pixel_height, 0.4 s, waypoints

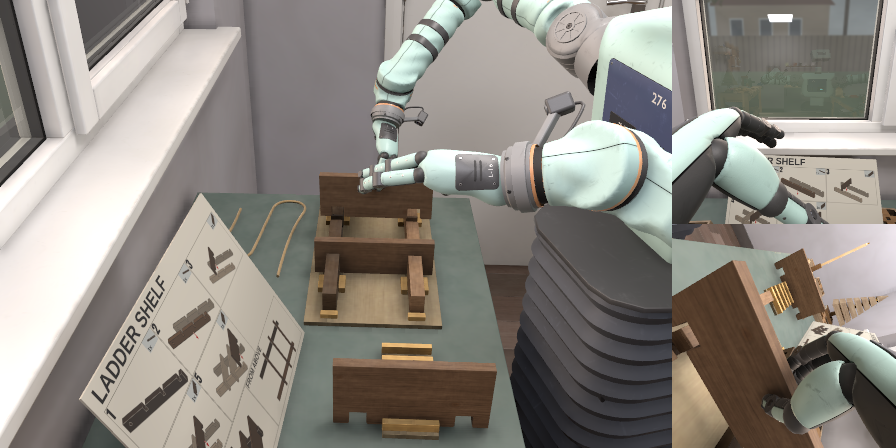R 74 640 1182, -32 94 -11, 4 -10 -99, 10, tips 15 30 102, 19 54 104, 4 53 103. L 74 348 639, -43 60 67, 90 30 31, 81, tips 13 10 103, 18 -89 104, 3 -89 105. Base. Camera 764, 0 53 85, 100 1 0

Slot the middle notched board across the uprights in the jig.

R374183120500496501490t501517492i499491497m500492496 L407183416 B500500500
